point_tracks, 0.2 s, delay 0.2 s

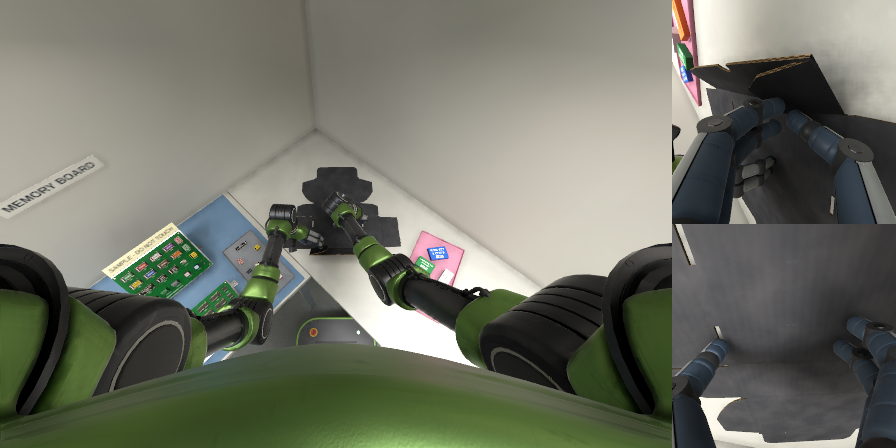R 60 -6 1035, -4 29 96, -100 6 -6, 102, tips 0 -61 145, 12 64 146, -12 54 147. L -71 83 961, 69 45 57, -70 20 69, 2, tips 0 10 146, 12 -8 146, -12 -9 147. Base. Head 0 63. Camera 938, 0 -45 -89
0: (351.6, 212.5, 0.920)
1: (362.3, 220.7, 1.038)
2: (334.9, 222.5, 1.031)
3: (0.000, -0.061, 0.145)
4: (0.012, 0.064, 0.146)
5: (-0.012, 0.054, 0.147)
10: (294.6, 230.7, 0.892)
11: (315.9, 243.6, 0.968)
12: (319.3, 242.9, 0.953)
13: (0.000, 0.010, 0.146)
14: (0.012, -0.008, 0.146)
15: (-0.012, -0.009, 0.147)
base: (0.000, 0.000, 0.000)
head: (-0.001, 1.099)

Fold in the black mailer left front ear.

0: (351.4, 213.6, 0.925)
1: (360.5, 221.7, 1.042)
2: (336.5, 223.4, 1.036)
3: (0.000, -0.056, 0.146)
4: (0.012, 0.060, 0.147)
10: (298.1, 231.1, 0.897)
11: (318.5, 245.2, 0.971)
12: (322.2, 244.7, 0.954)
14: (0.012, -0.011, 0.147)
15: (-0.012, -0.010, 0.146)
head: (0.002, 1.099)
